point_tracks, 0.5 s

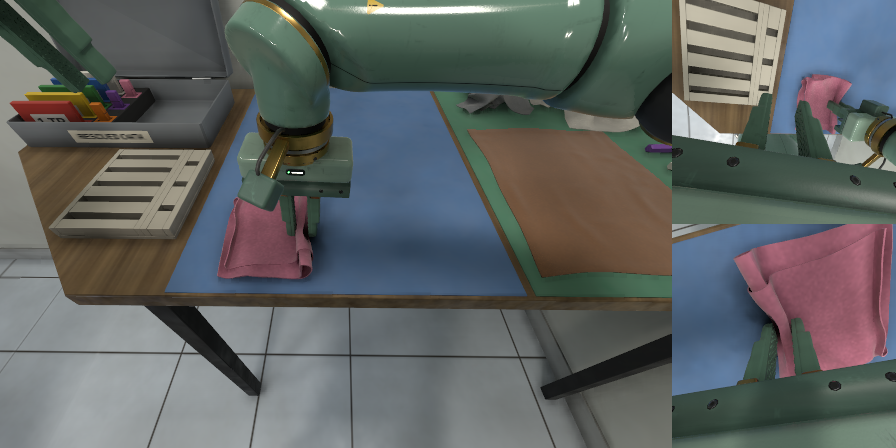R -45 2 368, -5 66 75, -100 -4 -3, 17. L -245 -148 273, 26 50 82, 96 -14 -22, 26. Base. Head 0 49. Camera 294, 0 -66 -75
0: (296.2, 145.2, 0.278)
1: (315.1, 224.7, 0.369)
2: (287.1, 223.6, 0.368)
10: (-110.6, -113.1, 0.174)
11: (101.4, 64.5, 0.268)
12: (65.7, 76.6, 0.278)
base: (0.000, 0.000, 0.000)
head: (0.000, 0.848)

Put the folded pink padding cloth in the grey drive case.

0: (289.1, 146.4, 0.280)
1: (305.7, 225.2, 0.370)
2: (286.5, 224.5, 0.369)
10: (-110.2, -112.6, 0.174)
11: (101.4, 64.5, 0.268)
12: (65.7, 76.7, 0.278)
head: (0.000, 0.847)
